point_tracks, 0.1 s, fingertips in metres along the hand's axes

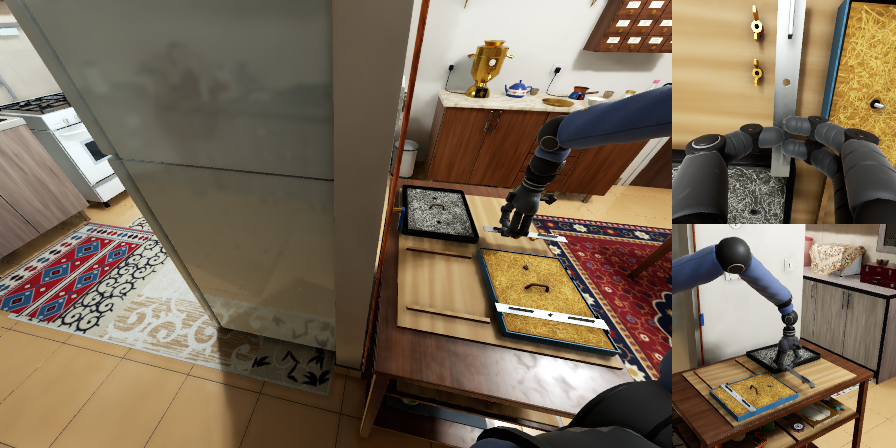R 600 24 871, 0 76 65, -21 63 -75, 0, tips 0 -12 157, 15 9 159, -15 9 159. Base. Camera 654, -1 -77 -64
0: (521.2, 202.2, 0.793)
1: (503.7, 228.1, 0.878)
2: (505.4, 231.8, 0.863)
3 thumb: (0.000, -0.012, 0.157)
4 index: (0.015, 0.009, 0.159)
5 middle: (-0.015, 0.009, 0.159)
base: (0.000, 0.000, 0.000)

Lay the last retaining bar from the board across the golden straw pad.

0: (524.0, 211.9, 0.754)
1: (505.4, 238.3, 0.838)
2: (507.3, 242.3, 0.823)
3 thumb: (0.000, 0.000, 0.150)
4 index: (0.015, -0.002, 0.153)
5 middle: (-0.015, -0.002, 0.153)
